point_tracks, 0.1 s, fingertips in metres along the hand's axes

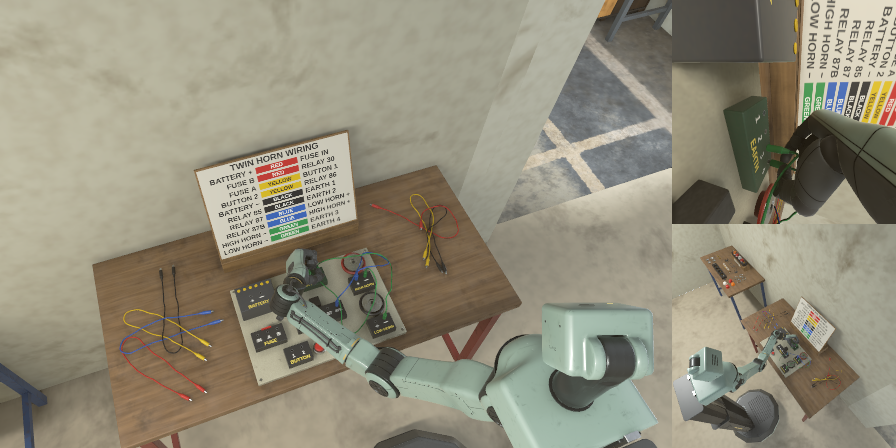R -54 137 1722, 68 3 74, -48 -74 47, 0, tips 21 43 129, 25 66 132, 8 52 79, -14 50 71. Base. Camera 1574, 3 -56 -83
0: (289.6, 267.7, 1.634)
1: (319.2, 268.8, 1.718)
2: (316.2, 263.9, 1.727)
3 thumb: (0.021, 0.043, 0.129)
4 index: (0.025, 0.066, 0.132)
5 middle: (0.008, 0.052, 0.079)
6 ring: (-0.014, 0.050, 0.071)
base: (0.000, 0.000, 0.000)

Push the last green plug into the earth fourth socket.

0: (290.5, 269.0, 1.641)
1: (320.1, 270.3, 1.724)
2: (317.1, 265.3, 1.734)
3 thumb: (0.025, 0.064, 0.118)
4 index: (0.029, 0.045, 0.118)
5 middle: (0.008, 0.053, 0.077)
6 ring: (-0.014, 0.051, 0.069)
